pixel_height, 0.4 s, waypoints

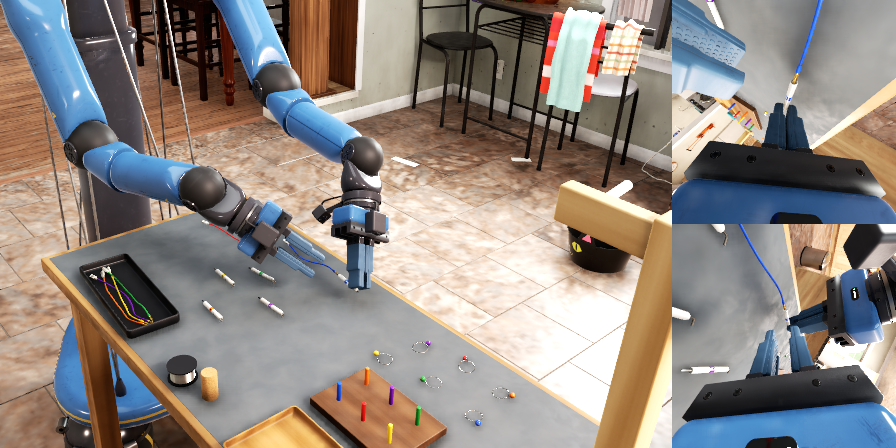R -21 656 1070, 83 53 -15, 55 -76 36, 20. L 59 677 1047, -1 72 -69, 74 47 48, 6. Camera 719, 1 48 88, 100 -3 0

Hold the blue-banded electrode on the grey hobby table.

R317262062501500498500 L359281042498500504494
